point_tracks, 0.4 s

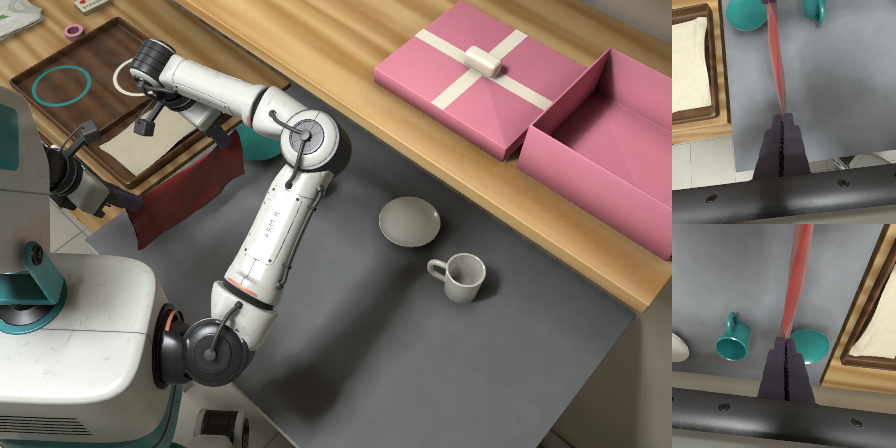R -215 -160 1276, 25 33 91, -71 -58 40, 2. L -358 -38 1194, 34 21 92, 72 57 -40, 2. Camera 1140, -1 -57 -82
0: (193.1, 107.5, 1.167)
1: (224.7, 141.2, 1.272)
2: (217.2, 135.2, 1.281)
10: (85.6, 183.3, 1.084)
11: (135.4, 204.8, 1.190)
12: (127.9, 197.9, 1.198)

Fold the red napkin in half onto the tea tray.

0: (192.6, 103.6, 1.171)
1: (222.6, 136.6, 1.278)
2: (215.7, 130.9, 1.285)
10: (84.9, 179.1, 1.089)
11: (133.8, 200.3, 1.195)
12: (126.5, 193.5, 1.204)
